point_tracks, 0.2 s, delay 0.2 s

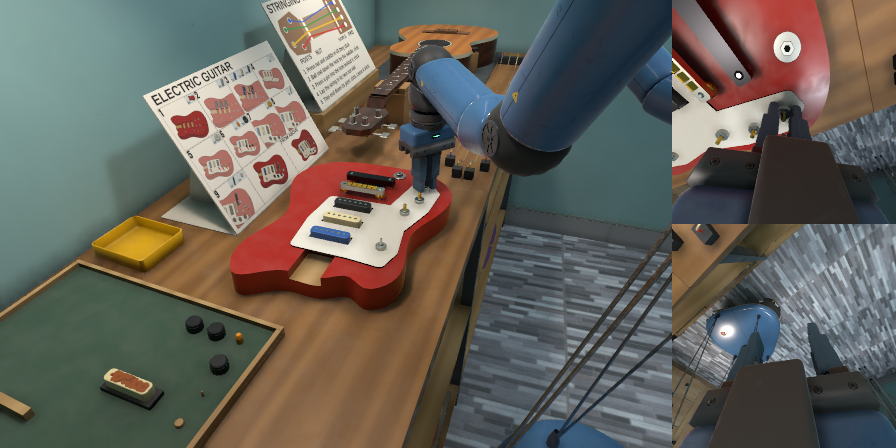R 496 -203 1018, 4 83 55, 75 -39 54, 60. L 175 -81 948, 5 83 55, 90 -28 35, 17. Base. Camera 529, -4 -83 -55
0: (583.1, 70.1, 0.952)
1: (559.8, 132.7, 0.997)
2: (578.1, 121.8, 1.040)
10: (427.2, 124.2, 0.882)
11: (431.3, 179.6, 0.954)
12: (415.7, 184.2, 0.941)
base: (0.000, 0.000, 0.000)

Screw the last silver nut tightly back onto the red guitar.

0: (582.7, 70.0, 0.952)
1: (559.4, 132.7, 0.997)
2: (577.8, 121.8, 1.040)
10: (426.9, 124.5, 0.882)
11: (428.5, 182.9, 0.944)
12: (418.6, 181.2, 0.952)
